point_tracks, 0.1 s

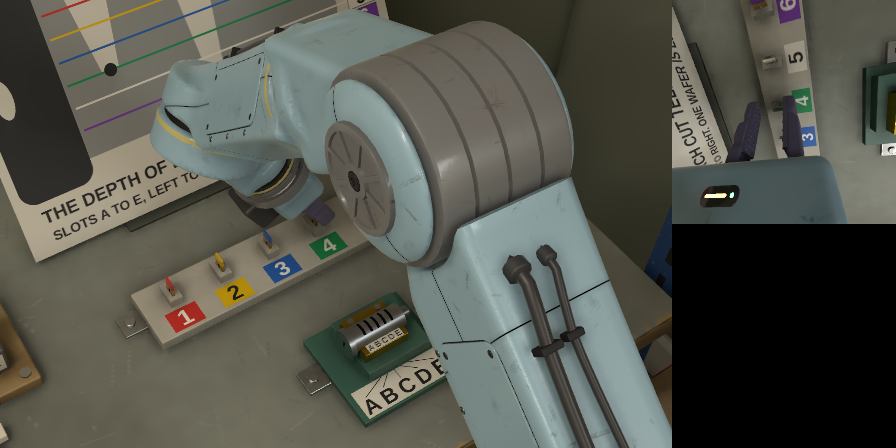R -16 -14 957, 40 34 85, 55 65 -52, 26. Camera 770, 3 -64 -77
0: (257.3, 156.3, 0.854)
1: (303.9, 192.3, 0.969)
2: (331.3, 224.7, 0.945)

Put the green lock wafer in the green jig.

0: (257.8, 157.1, 0.857)
1: (304.2, 192.8, 0.971)
2: (331.6, 225.2, 0.947)
